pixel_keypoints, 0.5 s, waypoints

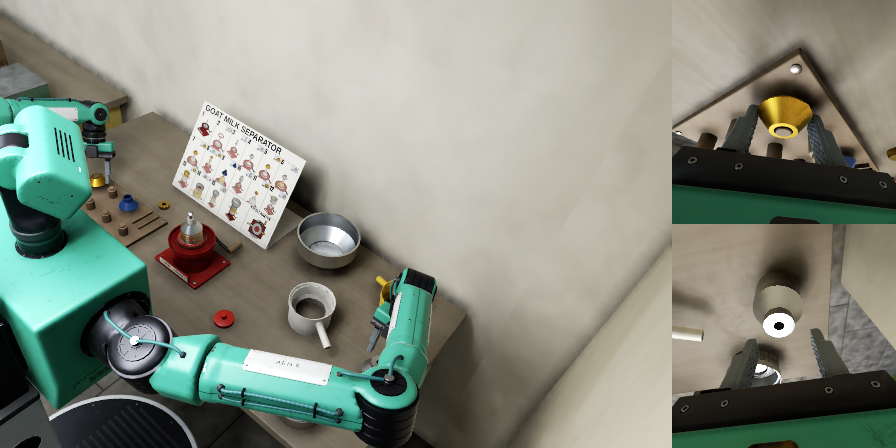R 113 311 1267, -30 83 47, 79 49 -37, 58. L -759 -142 1689, -8 95 30, 98 2 19, 56. Base. Camera 1171, 15 -72 -67

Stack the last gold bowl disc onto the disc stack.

R564638500533679500560708500 L258370494272428494250426495 B500500500
